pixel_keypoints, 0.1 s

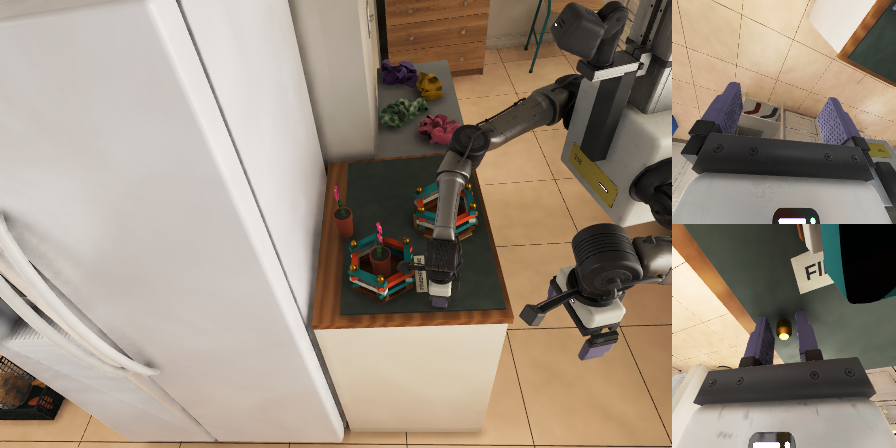R 280 195 1169, 15 69 71, 22 -73 65, 30. L 397 166 722, 15 68 71, -15 -70 70, 94. Base. Camera 1036, -15 -68 -71

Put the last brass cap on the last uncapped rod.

R603566500602611508603602492
